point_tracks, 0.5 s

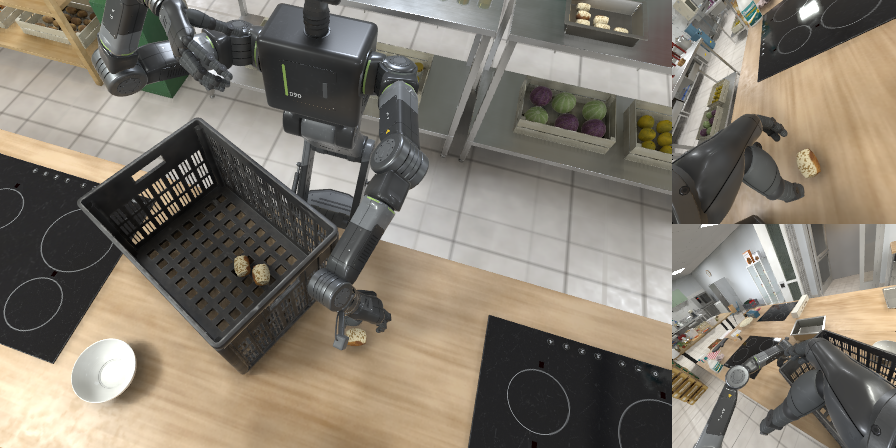R -194 -316 791, 85 30 43, -9 89 -44, 96, tips 15 -12 123, 21 106 124, 4 106 125, -13 107 122, -28 104 102. L 61 249 1040, -16 52 84, -98 -2 -18, 77, tips 15 -1 125, 24 -93 126, 7 -93 125, -10 -40 66, -22 -39 60. Camera 1134, 1 -49 -87
0: (164.2, 20.2, 0.739)
1: (236.4, 31.1, 0.816)
2: (223.9, 76.1, 0.766)
3: (0.015, -0.012, 0.123)
4: (0.021, 0.106, 0.124)
5: (0.004, 0.106, 0.125)
6: (-0.013, 0.107, 0.122)
7: (-0.028, 0.104, 0.102)
10: (371.3, 307.8, 0.939)
11: (340.4, 325.6, 1.031)
12: (379.1, 324.7, 1.048)
13: (0.015, -0.001, 0.125)
14: (0.024, -0.093, 0.126)
15: (0.007, -0.093, 0.125)
16: (-0.010, -0.040, 0.066)
17: (-0.022, -0.039, 0.060)

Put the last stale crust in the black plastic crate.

0: (164.2, 20.2, 0.739)
1: (236.3, 31.1, 0.817)
2: (223.9, 76.1, 0.766)
10: (367.5, 316.9, 0.986)
11: (338.0, 333.2, 1.077)
12: (374.9, 331.9, 1.096)
14: (0.024, -0.093, 0.125)
15: (0.007, -0.092, 0.125)
17: (-0.021, -0.039, 0.060)
